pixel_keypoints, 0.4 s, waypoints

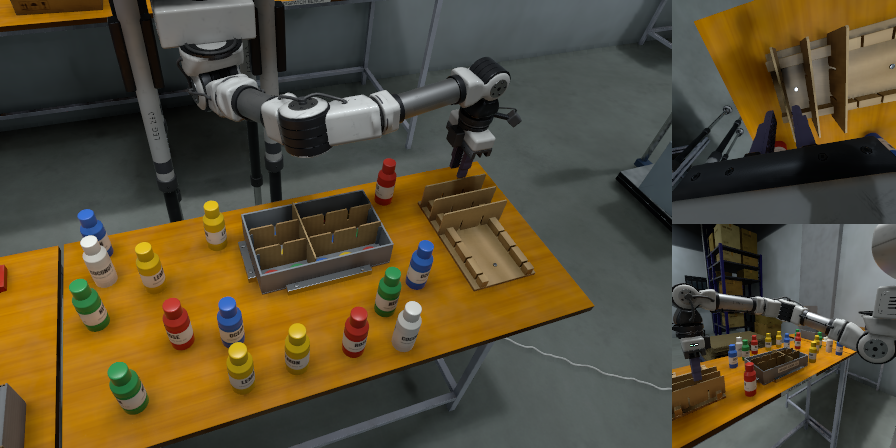R 275 -126 1110, -6 67 74, 32 71 -62, 23. Base. Camera 824, 6 -68 -73

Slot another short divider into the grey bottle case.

R631378532613431529621449530 B500500500
